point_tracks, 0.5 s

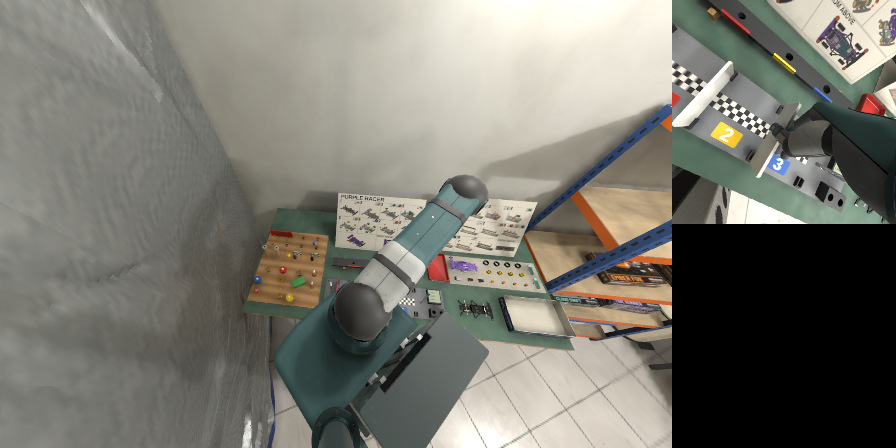R 257 319 969, -11 93 34, 22 -32 92, 0, tips 42 67 110, 20 46 120, 4 48 120. Base. Camera 1053, 0 -59 -81
0: (400.1, 273.0, 0.928)
1: (394.5, 298.2, 0.960)
2: (394.3, 295.3, 0.978)
3: (0.042, 0.067, 0.110)
4: (0.020, 0.046, 0.120)
5: (0.004, 0.048, 0.120)
base: (0.000, 0.000, 0.000)

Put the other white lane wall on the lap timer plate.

0: (399.9, 273.3, 0.931)
1: (394.4, 298.4, 0.963)
2: (394.3, 295.5, 0.981)
3: (0.038, 0.067, 0.110)
5: (0.005, 0.048, 0.120)
